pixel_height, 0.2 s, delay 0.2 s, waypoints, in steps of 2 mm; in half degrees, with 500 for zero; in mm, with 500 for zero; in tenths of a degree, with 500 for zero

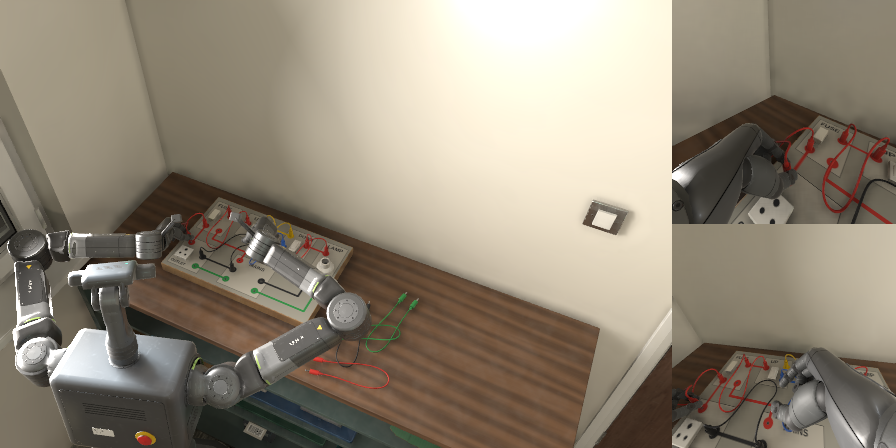R -232 1359 1205, -54 77 34, 50 -2 86, 11, tips 15 28 124, 15 65 125, 6 43 74, -10 40 66, -22 40 59. L -435 1456 1286, 53 78 33, 50 3 -87, 0, tips 20 -37 124, 16 -57 125, 7 -45 62, -10 -43 55, -22 -42 51. Base. Camera 2364, 1 74 68, 100 -2 0

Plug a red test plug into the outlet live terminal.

R248234503500500500501t500501500i500499500m500500500r500500500l500500500 L187235454500500500500t499475489i505525488m500500500r500500500l500500500 B500500500
